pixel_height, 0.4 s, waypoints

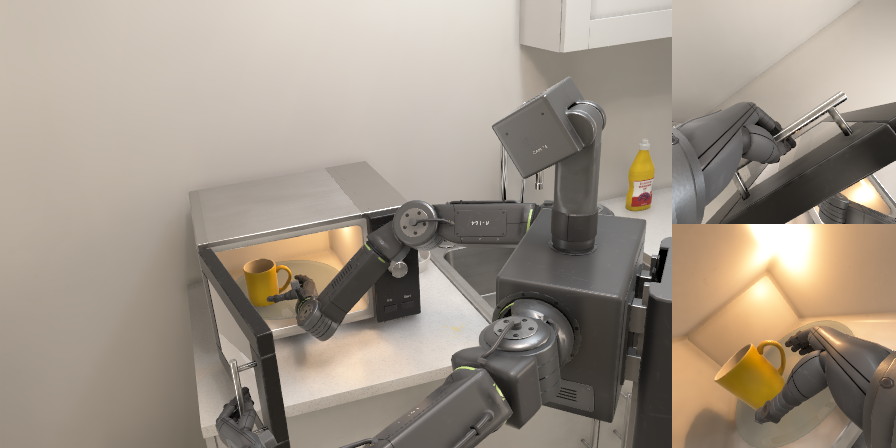R -192 738 1324, -80 17 57, 58 0 82, 81, tips 13 -11 102, 18 91 103, 3 93 103, -11 95 99, -24 92 82. L -219 695 883, 21 -18 96, 98 0 -22, 0, tips 12 -43 101, 19 -43 106, 4 -41 102, -10 -38 102, -23 -41 91. Camera 794, -4 40 91, 100 9 0

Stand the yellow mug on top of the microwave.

R284288056500500500500t500496498i500503499m500502500r500500500l500500500 L246396100500499500500t506474483i496524487m500505498r500500500l501501500
